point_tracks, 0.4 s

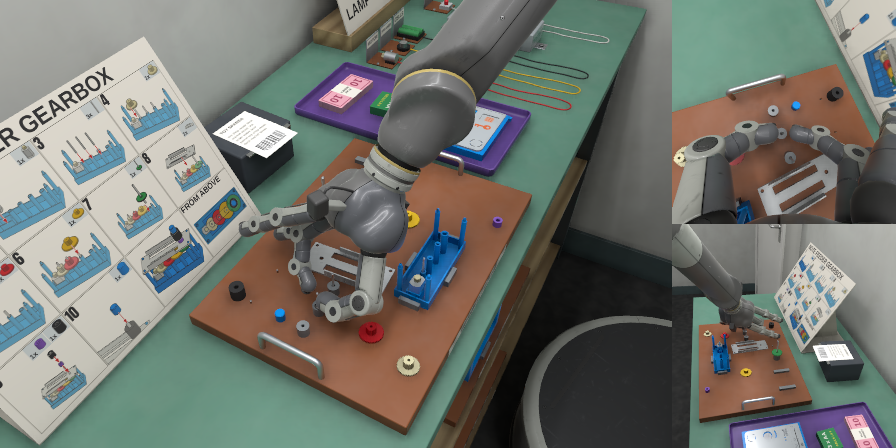R -28 90 728, -47 80 37, -59 -60 54, 13, tips 0 -19 158, 30 124 157, 0 17 160, -30 121 160. Camera 624, -5 -71 -70
0: (360.2, 217.8, 0.684)
1: (320.3, 305.0, 0.719)
2: (305.2, 287.4, 0.737)
3: (0.000, -0.019, 0.158)
4: (0.030, 0.124, 0.157)
5: (0.000, 0.017, 0.160)
6: (-0.030, 0.121, 0.160)

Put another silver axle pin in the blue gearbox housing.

0: (360.4, 222.5, 0.689)
1: (320.8, 308.9, 0.724)
2: (305.6, 291.1, 0.742)
6: (-0.030, 0.125, 0.156)
